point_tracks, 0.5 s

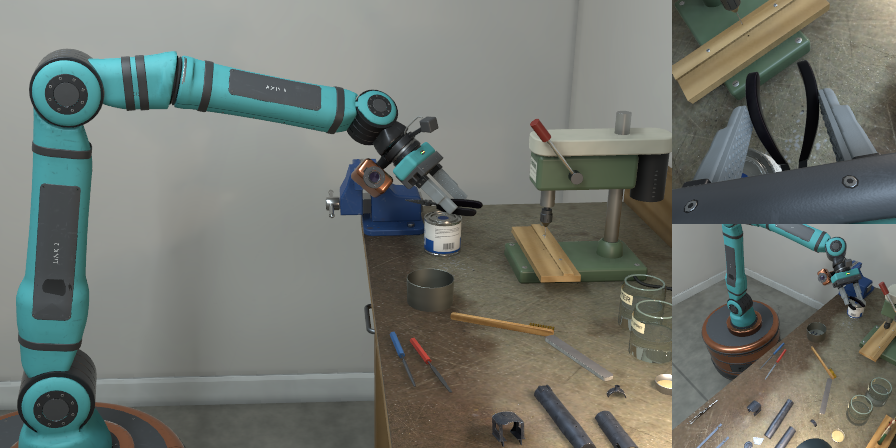R 223 -43 1594, 70 71 -7, -42 32 -85, 55. Camera 1517, -2 -94 -35
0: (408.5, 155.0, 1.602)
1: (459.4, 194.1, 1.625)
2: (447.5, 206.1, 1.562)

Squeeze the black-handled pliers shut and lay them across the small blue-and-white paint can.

0: (404.1, 151.1, 1.663)
1: (452.0, 188.0, 1.691)
2: (445.3, 198.2, 1.634)
